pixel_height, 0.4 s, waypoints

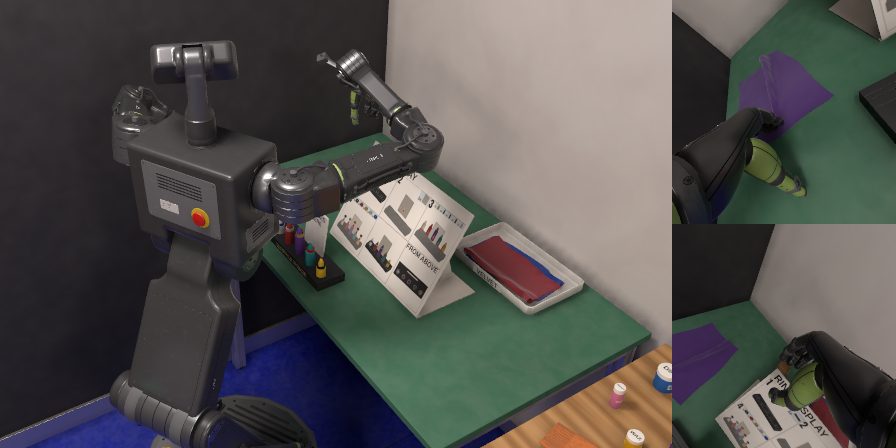R 77 990 1842, -9 99 6, 57 0 82, 46, tips 15 16 124, 21 77 125, 4 77 125, -12 78 122, -28 80 109. L -209 1328 1916, -5 100 -4, -77 -7 -64, 96, tips 15 11 123, 21 -104 125, 4 -104 125, -12 -105 122, -28 -101 104. Base. Camera 1347, 0 59 81, 100 -1 0

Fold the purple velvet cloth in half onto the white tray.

R361115357i500500500m500500500r500500500l500500500 L261204017499500501500t500500500i500500500m500505501r500500500l500498500 B500500500
